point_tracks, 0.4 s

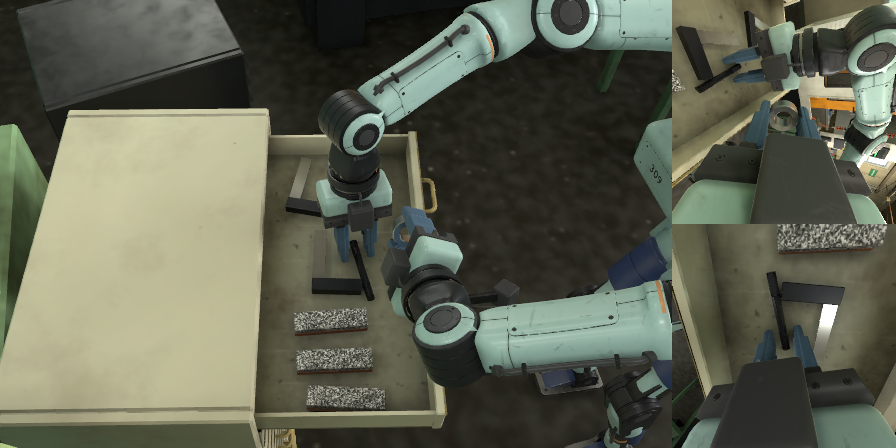R 29 35 1029, 4 72 70, -97 19 -14, 28. L 90 10 889, -11 -49 87, 31 -84 -44, 39. Camera 880, 0 -57 -82
0: (352.7, 184.8, 0.945)
1: (370.6, 243.5, 1.032)
2: (339.0, 250.0, 1.025)
10: (427.5, 284.8, 0.785)
11: (414.7, 211.4, 0.877)
12: (398.1, 250.5, 0.902)

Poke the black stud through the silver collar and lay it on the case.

0: (352.9, 184.7, 0.945)
1: (361.5, 245.4, 1.030)
2: (348.3, 248.1, 1.027)
10: (427.8, 284.7, 0.785)
11: (413.4, 214.7, 0.878)
12: (399.6, 247.2, 0.900)
